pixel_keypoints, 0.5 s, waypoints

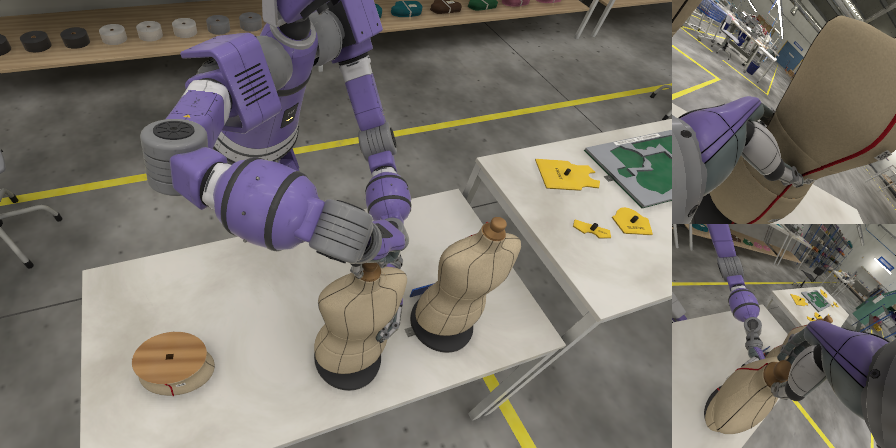R 60 71 773, -7 63 78, 73 -50 46, 35, tips 15 21 124, 24 72 125, 6 71 125, -10 40 66. L 62 206 967, -75 62 -24, -65 -62 44, 87, tips 15 -1 125, 21 -104 124, 4 -102 126, -13 -104 122. Base. Camera 1788, 7 -63 -78

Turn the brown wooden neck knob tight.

R542495500523569503541549497t500505500i500495500m500496500r500500500 L565584500513615497541659504t501465498i500509503m500512501r500507501 B500500500
